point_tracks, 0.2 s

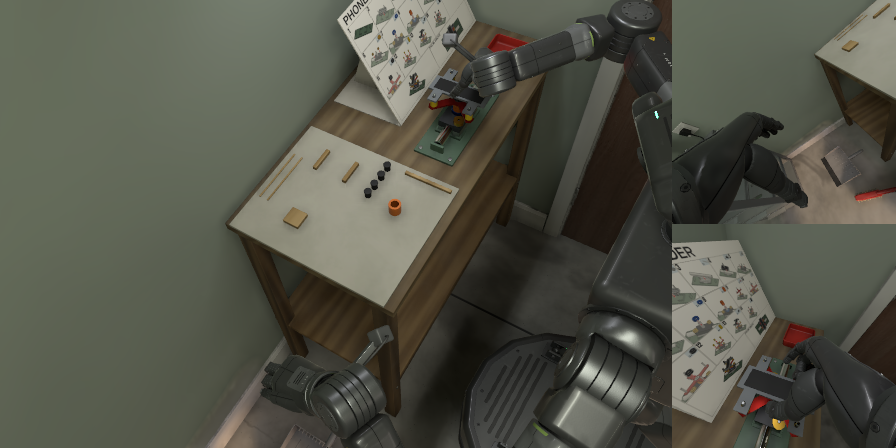R 280 -316 1328, -29 25 93, 55 -75 37, 44, tips 15 6 124, 15 87 125, 6 44 74, -10 40 66, -22 39 60. L -40 267 956, 11 54 84, 82 43 -38, 96, tips 15 12 123, 21 -106 124, 4 -106 125, -13 -107 122, -28 -104 102. Base. Camera 1926, -10 -54 -84
0: (490.7, 52.0, 1.217)
1: (455.1, 89.4, 1.317)
2: (468.7, 70.3, 1.340)
3: (0.015, 0.006, 0.124)
4: (0.015, 0.087, 0.125)
5: (0.006, 0.044, 0.074)
6: (-0.010, 0.040, 0.066)
7: (-0.022, 0.039, 0.060)
10: (298.1, 365.5, 0.856)
11: (340.0, 411.5, 0.934)
12: (281.4, 372.1, 0.978)
13: (0.015, 0.012, 0.123)
14: (0.021, -0.106, 0.124)
15: (0.004, -0.106, 0.125)
16: (-0.013, -0.107, 0.122)
17: (-0.028, -0.104, 0.102)
base: (0.000, 0.000, 0.000)

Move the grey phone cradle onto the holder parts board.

0: (488.9, 60.2, 1.236)
1: (455.7, 94.0, 1.338)
2: (465.8, 79.8, 1.356)
3: (0.015, 0.018, 0.124)
4: (0.015, 0.075, 0.125)
7: (-0.021, 0.039, 0.060)
10: (298.0, 365.5, 0.856)
11: (339.8, 411.5, 0.934)
12: (281.3, 372.1, 0.978)
